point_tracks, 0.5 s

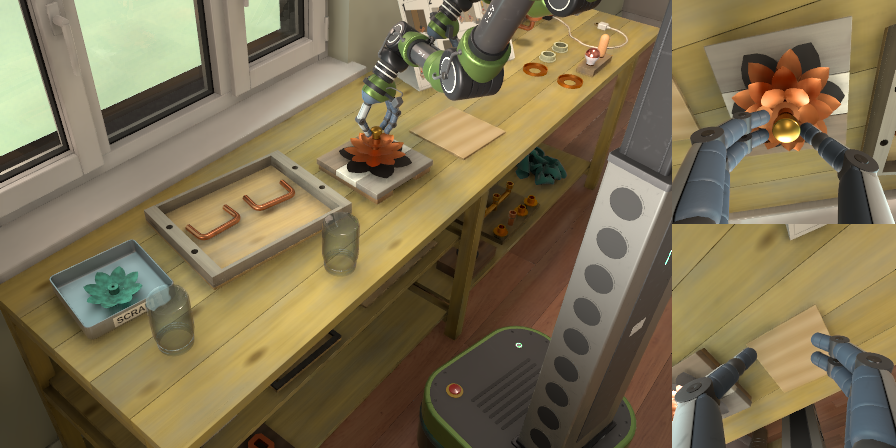R 293 -453 1922, -1 77 64, 94 -21 26, 59, tips 0 -39 145, 12 38 147, -12 37 147. L 106 -245 1735, 0 76 65, -87 32 -38, 32, tips 0 25 146, 12 -24 146, -12 -24 147. Base. Camera 1059, 1 -76 -64
0: (442.6, 23.8, 1.845)
1: (425.2, 66.1, 1.912)
2: (450.4, 62.0, 1.933)
3: (0.000, -0.039, 0.145)
4: (0.012, 0.038, 0.147)
5: (-0.012, 0.037, 0.147)
10: (378.1, 86.4, 1.656)
11: (367.5, 130.6, 1.725)
12: (384.6, 125.1, 1.745)
13: (0.000, 0.025, 0.146)
14: (0.012, -0.024, 0.146)
15: (-0.012, -0.024, 0.147)
base: (0.000, 0.000, 0.000)

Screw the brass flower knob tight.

0: (442.5, 23.8, 1.845)
1: (425.1, 66.1, 1.912)
2: (450.4, 62.1, 1.933)
5: (-0.012, 0.038, 0.147)
10: (377.5, 85.6, 1.656)
11: (378.0, 132.8, 1.714)
12: (372.5, 122.3, 1.753)
13: (0.000, 0.025, 0.145)
14: (0.012, -0.023, 0.146)
